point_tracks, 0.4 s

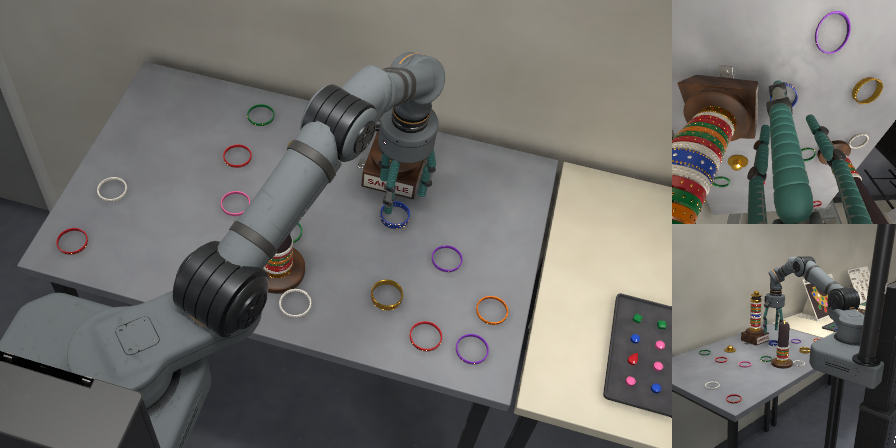R 119 -63 1667, -4 59 80, 55 69 -48, 76. Base. Camera 1388, 3 -59 -81
0: (404.1, 148.3, 1.571)
1: (382.9, 173.3, 1.690)
2: (412.5, 207.0, 1.644)
base: (0.000, 0.000, 0.000)

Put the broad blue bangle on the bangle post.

0: (404.4, 149.4, 1.573)
1: (383.7, 173.8, 1.693)
2: (413.3, 207.5, 1.648)
